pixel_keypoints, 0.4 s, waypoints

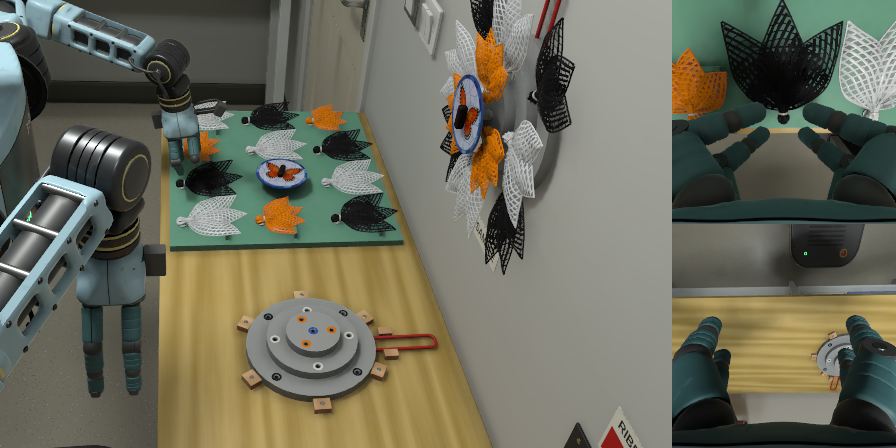R -236 120 814, -11 78 62, -16 -63 76, 112, tips 19 -66 131, 19 66 131, -19 66 131, -19 -66 131. L -291 -121 1492, 6 76 65, 16 63 -76, 28, tips 19 22 109, 19 -22 109, -19 -22 127, -19 23 126. Base. Camera 926, 11 -78 -62

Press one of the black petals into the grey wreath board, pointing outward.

R275539501 L343354517354438518354420514t500500500i500500500m500491505r500509505 B500500500
